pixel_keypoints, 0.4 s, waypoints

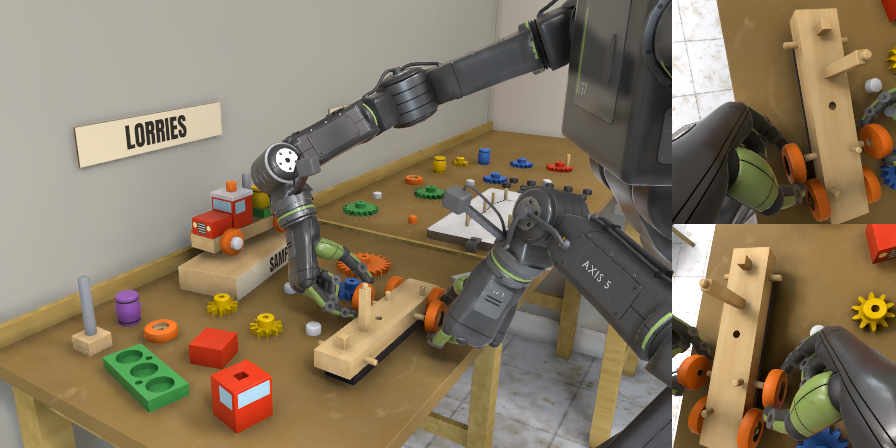R 31 104 916, 82 55 19, -44 80 -40, 26, tips 15 19 124, 15 74 125, 6 45 63, -10 42 56, -22 42 51. L 142 128 850, -23 27 94, 39 -86 34, 25, tips 16 -18 125, 16 -73 125, 6 -45 63, -10 -43 56, -22 -42 51. Base. Camera 1244, 1 -94 -34

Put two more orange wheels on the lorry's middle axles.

R453541501526593497516618504t501512498i501488498m500500500r500500500l500500500 L640622503605626500598656506t501488498i500511498r500500500l501501500 B500500500
